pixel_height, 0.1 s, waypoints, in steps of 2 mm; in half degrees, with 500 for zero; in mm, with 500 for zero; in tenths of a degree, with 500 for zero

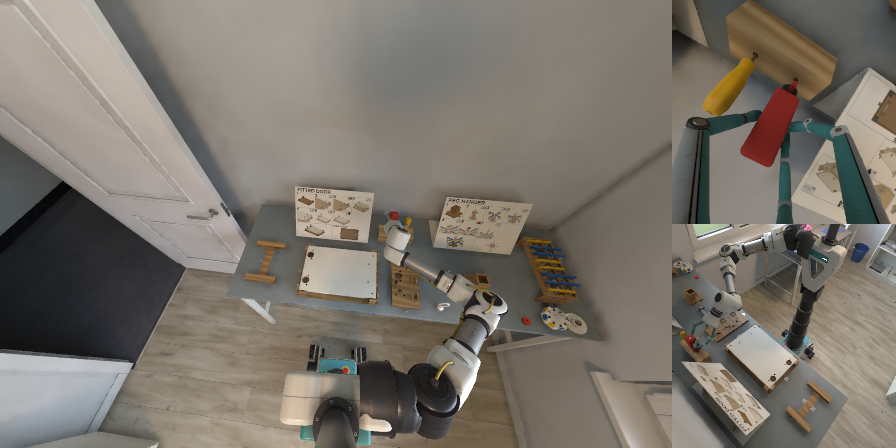R 274 964 688, 8 65 76, -99 0 11, 27, tips 0 -43 199, 6 6 197, -6 6 197. Base. Camera 1984, 0 82 57, 100 0 0

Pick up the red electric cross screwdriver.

R388219511500501500485t500529494i494480494m508477492 B500500500
